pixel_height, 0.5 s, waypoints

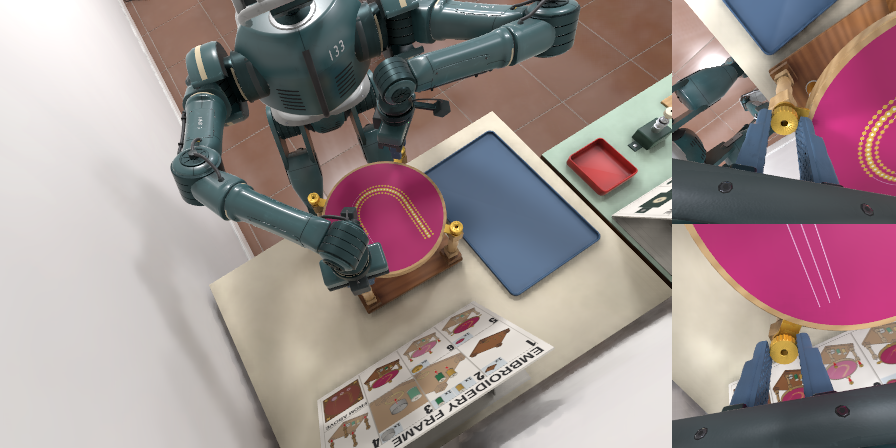R -96 778 205, 0 100 0, 97 0 26, 25. L -6 772 496, -1 100 0, -33 0 -94, 25. Base. Camera 982, -17 91 38, 98 18 0

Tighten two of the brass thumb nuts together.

R360280204500633500494 L397147210498636500494
